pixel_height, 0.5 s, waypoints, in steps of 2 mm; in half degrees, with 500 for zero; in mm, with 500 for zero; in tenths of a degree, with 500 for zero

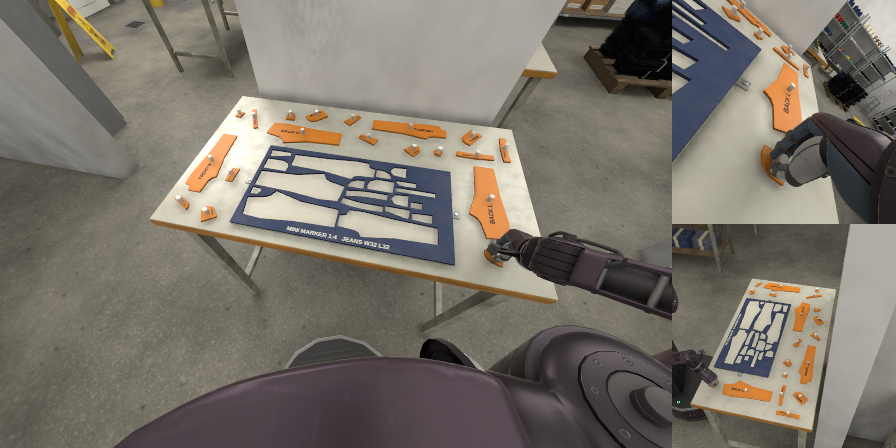R 387 525 243, 0 100 1, 49 0 87, 5, tips 13 28 104, 21 43 105, 5 47 105, -8 34 51, -18 33 47. Base. Camera 1344, 0 85 53, 100 0 0

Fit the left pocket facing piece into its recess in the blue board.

R500250417500500500495t500502501i499499500m500499500r500500500l500500500
